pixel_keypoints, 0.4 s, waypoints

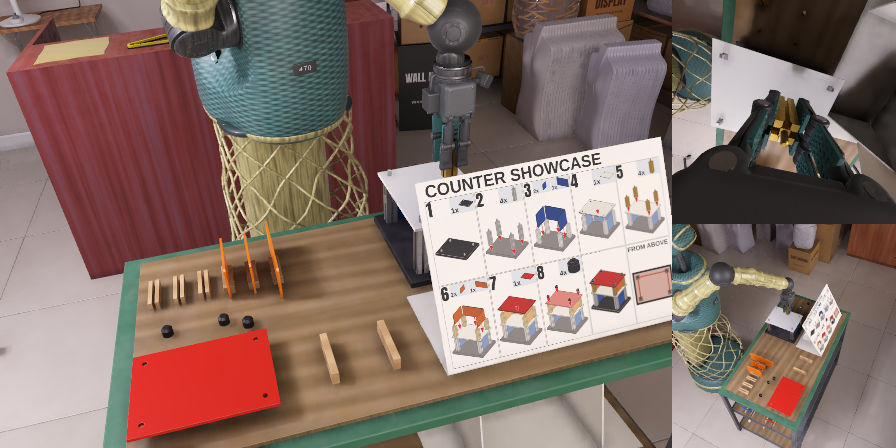R 209 -128 1039, 8 82 56, 23 53 -81, 22. Camera 1491, -8 -83 -56

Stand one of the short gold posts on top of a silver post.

R589328433585420434592433440
